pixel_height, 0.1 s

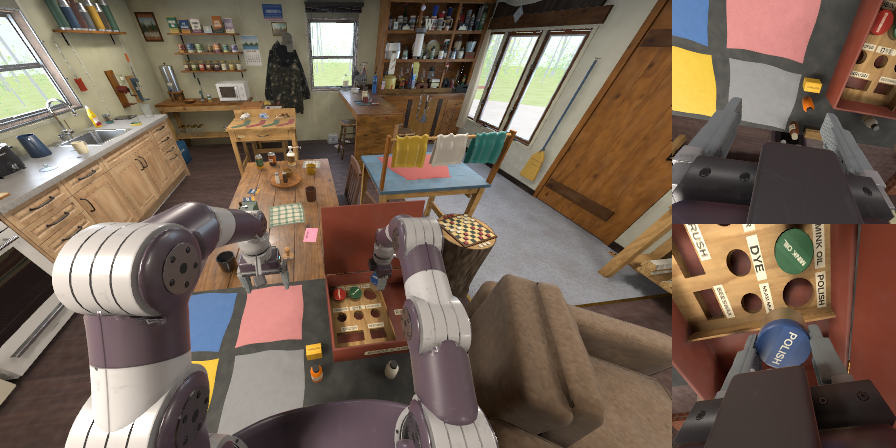R 168 732 543, 0 100 -1, -12 1 99, 56. L -194 540 383, 0 100 0, 99 0 13, 94. Base. Camera 896, 0 63 77, 100 0 0

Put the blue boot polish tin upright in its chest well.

R373279138501500500495 L267284357500500500500 B500500500
